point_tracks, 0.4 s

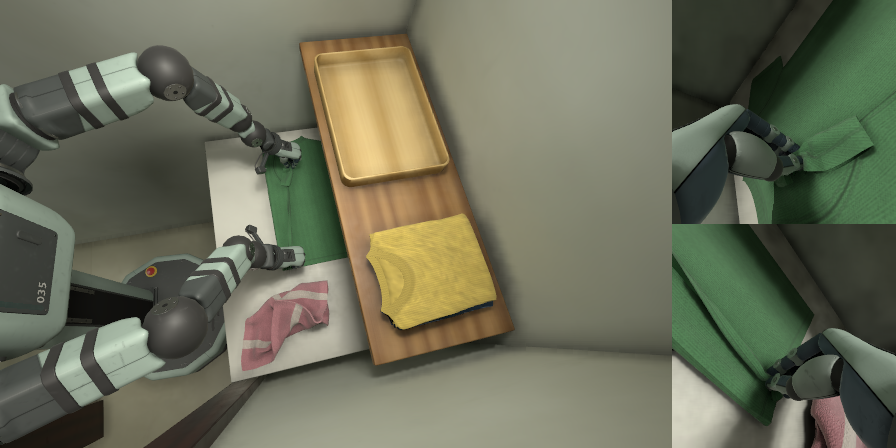R -126 103 947, -10 32 94, 97 -17 16, 0, tips 12 34 105, 18 43 106, 3 41 105, -10 38 103. L -145 -191 1043, -11 31 94, -97 16 -16, 1, tips 12 -29 106, 17 -43 106, 4 -42 106, -10 -38 102. Base. Camera 965, 10 -32 -94
0: (291.0, 247.8, 0.834)
1: (288.7, 258.5, 0.946)
2: (295.5, 257.2, 0.949)
3: (0.012, 0.034, 0.105)
4: (0.018, 0.043, 0.106)
5: (0.003, 0.041, 0.105)
6: (-0.010, 0.038, 0.103)
10: (289.3, 143.9, 0.929)
11: (287.1, 164.6, 1.041)
12: (293.6, 163.7, 1.044)
13: (0.012, -0.029, 0.106)
14: (0.017, -0.043, 0.106)
15: (0.004, -0.042, 0.106)
16: (-0.010, -0.038, 0.102)
base: (0.000, 0.000, 0.000)

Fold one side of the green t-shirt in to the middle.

0: (291.8, 247.8, 0.837)
1: (289.4, 258.5, 0.948)
2: (296.1, 257.2, 0.952)
3: (0.013, 0.028, 0.103)
4: (0.017, 0.054, 0.106)
5: (0.002, 0.058, 0.106)
6: (-0.011, 0.059, 0.104)
10: (290.5, 144.3, 0.934)
11: (287.1, 164.9, 1.045)
12: (295.6, 163.7, 1.049)
13: (0.013, -0.023, 0.105)
14: (0.018, -0.056, 0.106)
15: (0.004, -0.056, 0.106)
16: (-0.012, -0.061, 0.104)
